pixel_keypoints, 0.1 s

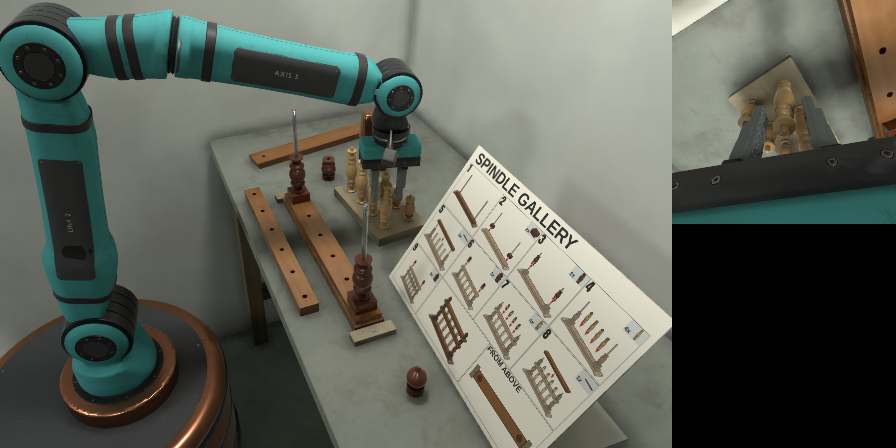R 102 -62 1073, 0 79 61, -99 7 -10, 39. Camera 718, 0 -79 -61

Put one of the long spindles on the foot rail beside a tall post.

R553374500555452498545453502
